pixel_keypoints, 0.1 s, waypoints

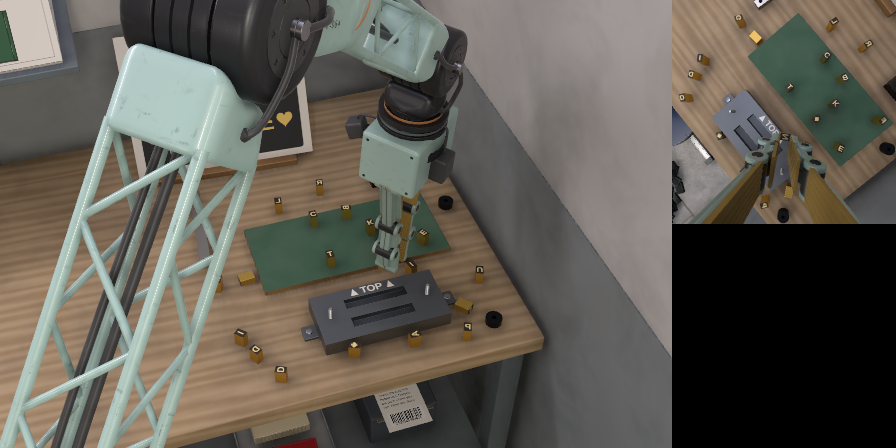R 82 39 1369, -6 72 69, 51 -58 64, 15. Base. Camera 1077, -1 -71 -70

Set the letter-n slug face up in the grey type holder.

R551462490537563491538549486 B500500500
